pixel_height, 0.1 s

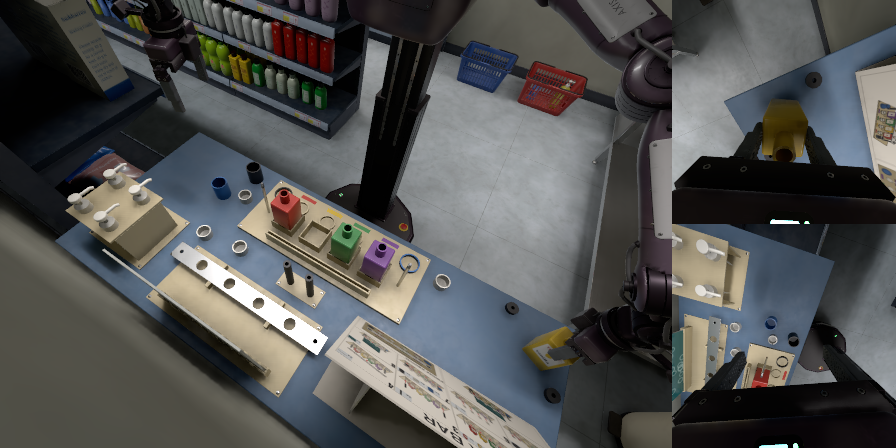R -304 419 612, 0 100 0, 19 0 98, 110. L 504 637 122, 0 100 0, -86 0 -51, 56. Base. Camera 719, 4 84 54, 100 -4 0

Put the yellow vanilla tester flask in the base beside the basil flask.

R190089301 L567344088500500500490 B500500500
